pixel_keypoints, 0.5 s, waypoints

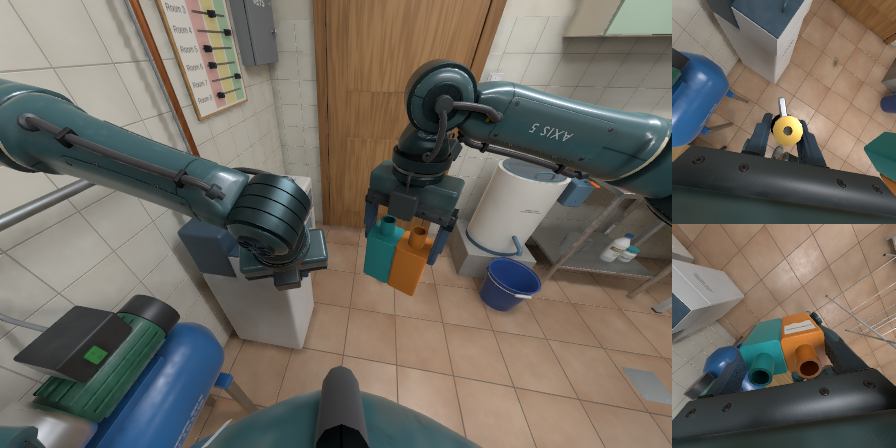R 103 30 364, 0 78 63, 83 35 -43, 95. L -77 85 396, -8 45 89, 98 -12 15, 33. Base. Head 1 39. Camera 576, 0 -78 -63

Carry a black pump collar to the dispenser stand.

R579425498532508496596547501 L447535498468568497444573501 B512495491
